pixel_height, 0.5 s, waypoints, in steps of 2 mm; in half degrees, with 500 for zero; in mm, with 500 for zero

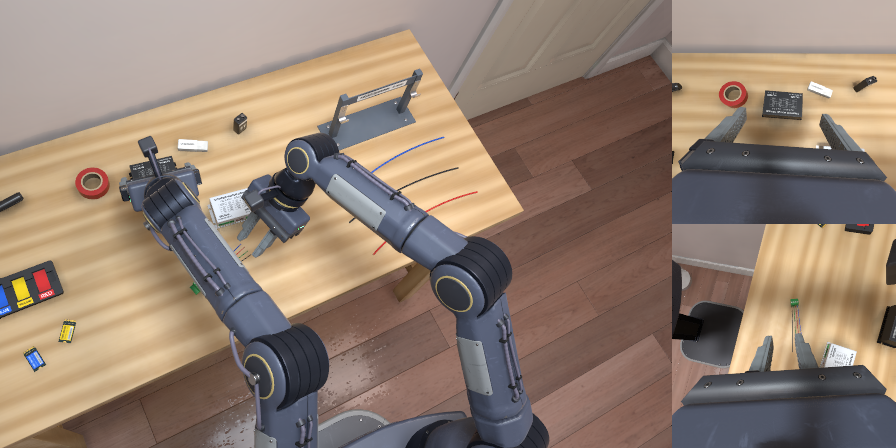R 27 1045 399, -37 86 -36, -69 0 72, 31. L -153 1059 524, -23 76 61, 94 0 35, 107. Camera 1956, 16 91 39, 99 -17 0

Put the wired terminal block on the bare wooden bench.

R251241456500500500500 L156175452499500499500
